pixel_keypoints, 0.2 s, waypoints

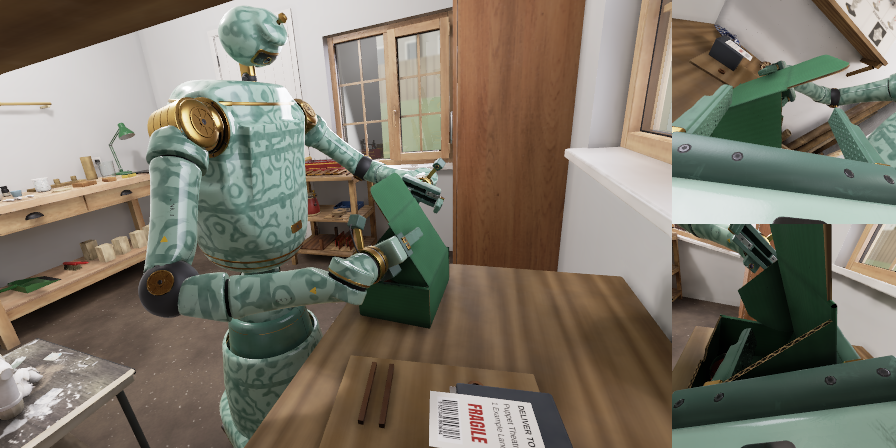R 146 35 723, 61 -30 74, 63 -39 -67, 67. L 201 -65 849, -34 31 -89, -89 -42 19, 110. Base. Camera 427, -11 -95 -30

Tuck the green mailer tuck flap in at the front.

R537555501552532496579513504 L587439491562428484600479502 B500500500
